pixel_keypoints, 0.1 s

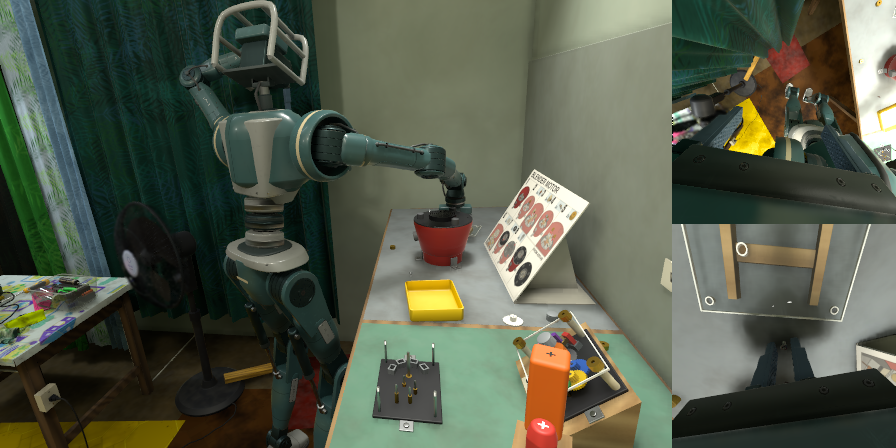R 436 48 1445, 8 95 30, 97 -1 -23, 20. L -211 -424 1440, 8 95 30, 68 17 -71, 110. Base. Camera 541, -8 -95 -30

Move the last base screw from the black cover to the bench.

R617468499 L437274500 B500500500
